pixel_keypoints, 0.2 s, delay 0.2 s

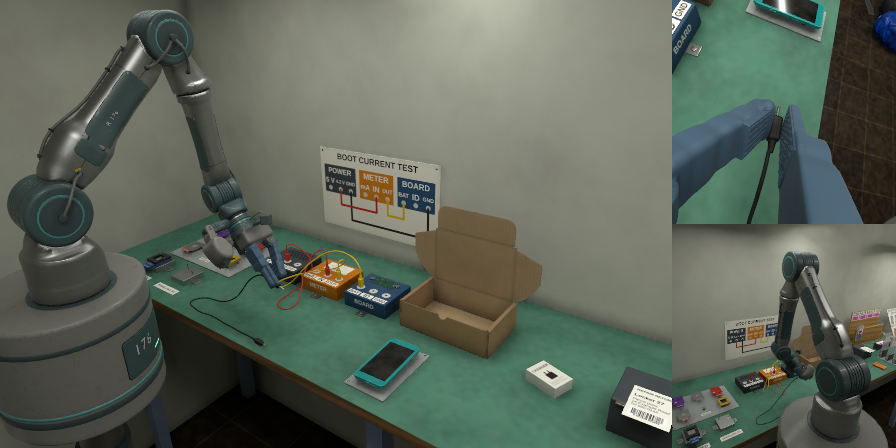R -145 135 1266, 53 84 -13, -63 29 -72, 10. Base. Camera 1606, -6 -92 -39

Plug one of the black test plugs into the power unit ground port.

R420481516439547541433552551 B500500500
